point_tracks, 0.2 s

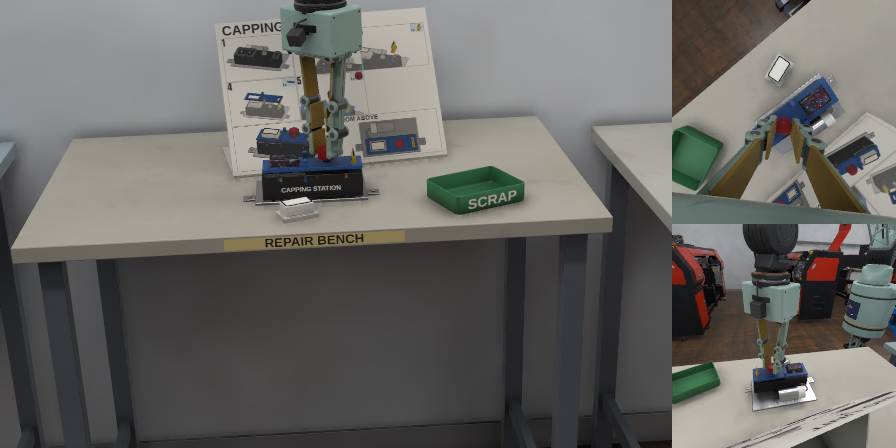R -18 -145 1975, 4 93 37, -74 -23 63, 27. Camera 702, -4 -93 -37
0: (322.1, 74.2, 1.930)
1: (334.7, 143.1, 1.960)
2: (314.9, 138.3, 1.990)

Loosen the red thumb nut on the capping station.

0: (322.2, 74.2, 1.930)
1: (329.9, 141.2, 1.970)
2: (319.7, 140.1, 1.979)
